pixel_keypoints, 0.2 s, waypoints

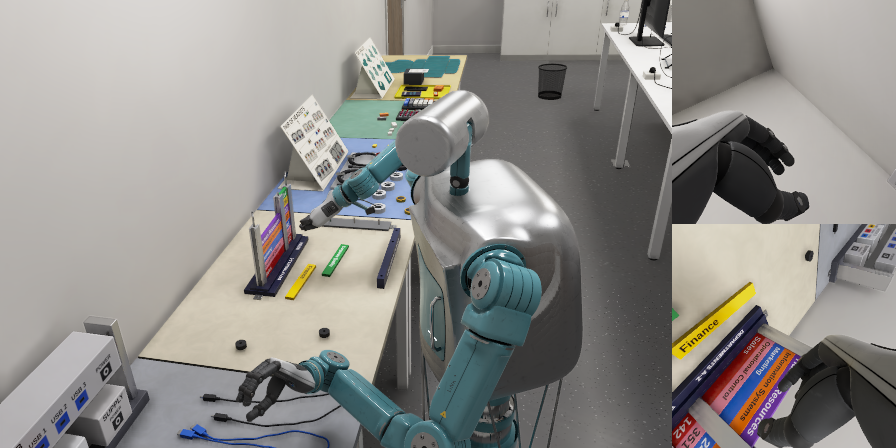R -81 -10 1781, -50 14 85, -65 59 -48, 23, tips 15 21 125, 15 73 126, 7 43 74. L -157 327 1081, -58 55 -59, 17 80 57, 32, tips 14 -23 125, 21 -70 125, 4 -70 125. Base. Camera 1005, -6 -88 -47

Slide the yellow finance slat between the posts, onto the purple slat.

R490483500479491503466504500t500500500i500500500m500500499 L454700500416784502409754499t500500500i500500500m500500500 B500500500
